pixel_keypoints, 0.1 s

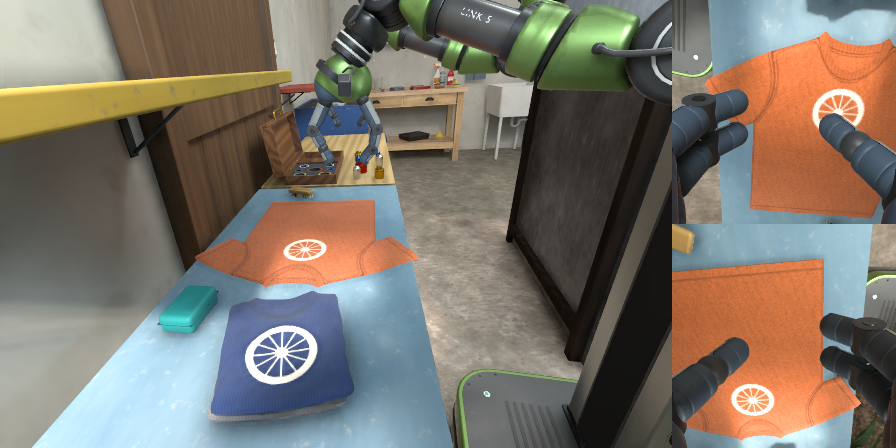R 36 -288 915, 6 90 43, 99 -2 -10, 44, tips 0 -31 146, 12 30 147, -12 30 147. L 19 -120 566, 7 90 43, -99 2 10, 45, tips 0 31 146, 12 -30 147, -12 -30 147. Base. Camera 389, -6 -90 -43

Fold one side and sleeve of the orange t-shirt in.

R510281506500352506525350505t500500500i500501500m500501500 L506295511490407510531405510t500500500i500499500m500499500
